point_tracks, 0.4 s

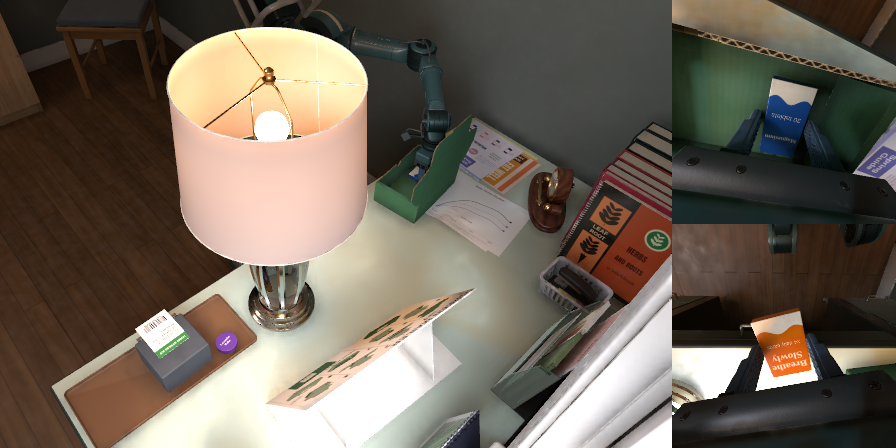R -70 -124 1500, 2 69 72, 55 -61 57, 55. L 280 -145 1630, -1 68 73, 63 -57 54, 56. Base. Camera 1136, 5 -66 -75
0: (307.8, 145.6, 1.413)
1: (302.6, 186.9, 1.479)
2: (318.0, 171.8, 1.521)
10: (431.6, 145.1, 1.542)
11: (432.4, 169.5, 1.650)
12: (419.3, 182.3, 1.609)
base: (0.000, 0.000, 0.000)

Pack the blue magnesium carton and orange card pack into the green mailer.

0: (318.2, 142.0, 1.406)
1: (313.3, 182.8, 1.474)
2: (327.0, 169.5, 1.512)
10: (433.1, 135.8, 1.516)
11: (433.8, 161.2, 1.624)
12: (420.5, 173.9, 1.583)
